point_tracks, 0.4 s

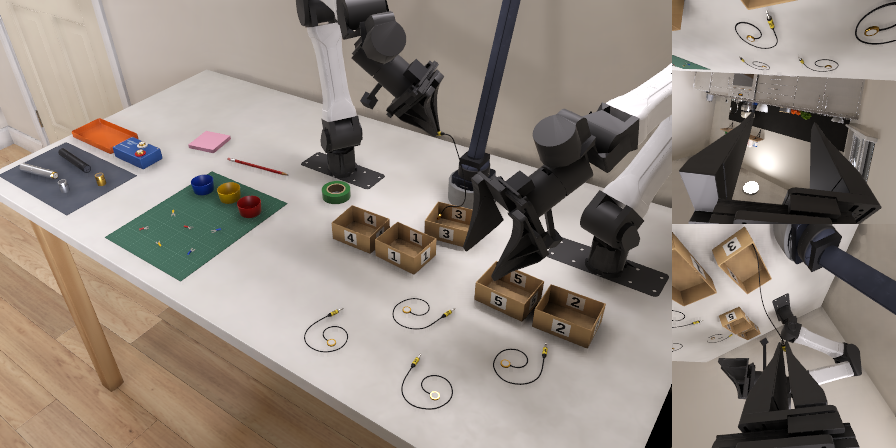R 173 -169 1137, 76 63 17, 52 -74 43, 6. L 225 53 963, -79 61 3, 38 53 -76, 75. Camera 773, -7 -80 -60
0: (381.6, 84.1, 1.117)
1: (428.4, 133.6, 1.132)
2: (434.9, 123.9, 1.142)
10: (546.5, 209.6, 0.960)
11: (501.2, 276.6, 0.927)
12: (466.4, 240.9, 0.999)

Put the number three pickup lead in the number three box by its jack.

0: (381.9, 100.6, 1.138)
1: (426.3, 148.9, 1.162)
2: (431.9, 141.0, 1.168)
10: (546.5, 209.6, 0.960)
11: (501.1, 276.5, 0.927)
12: (466.3, 240.8, 0.999)
